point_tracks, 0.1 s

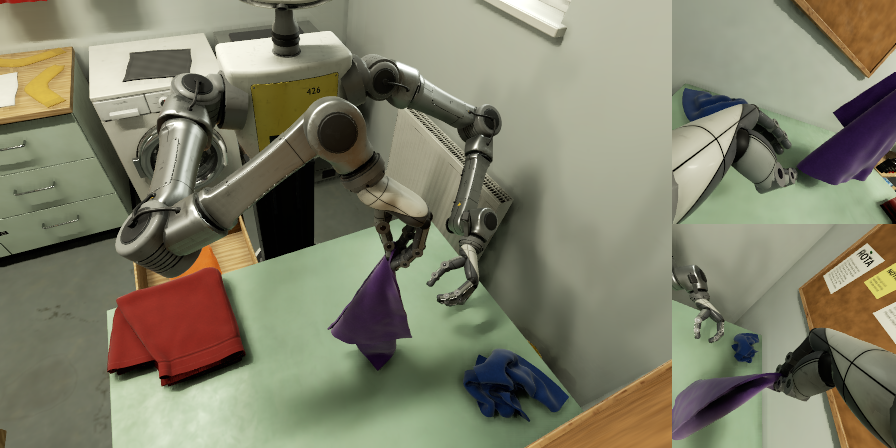R 96 48 598, -5 83 55, 99 11 -7, 0, tips 18 46 134, 26 55 136, 8 55 137, -11 52 131. L 262 170 947, -85 52 4, -40 -70 59, 30, tips 15 -28 134, 24 -74 135, 7 -74 136, -11 -75 131. Base. Camera 1748, 5 -66 -75
0: (405.3, 187.3, 0.531)
1: (387.5, 251.7, 0.599)
2: (399.8, 253.1, 0.597)
3: (0.018, 0.046, 0.134)
4: (0.026, 0.055, 0.136)
5: (0.008, 0.055, 0.137)
6: (-0.011, 0.052, 0.131)
10: (476.7, 264.8, 0.943)
11: (431.0, 280.9, 0.962)
12: (441.8, 296.5, 0.933)
13: (0.015, -0.028, 0.134)
14: (0.024, -0.074, 0.135)
15: (0.007, -0.074, 0.136)
16: (-0.011, -0.075, 0.131)
base: (0.000, 0.000, 0.000)

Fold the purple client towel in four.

0: (406.0, 189.5, 0.525)
1: (387.2, 252.6, 0.596)
2: (399.7, 255.0, 0.593)
3: (0.024, 0.088, 0.109)
4: (0.018, 0.028, 0.122)
5: (0.005, 0.038, 0.128)
10: (470.6, 261.6, 0.948)
11: (426.3, 280.1, 0.963)
12: (438.1, 295.2, 0.934)
13: (0.014, -0.028, 0.134)
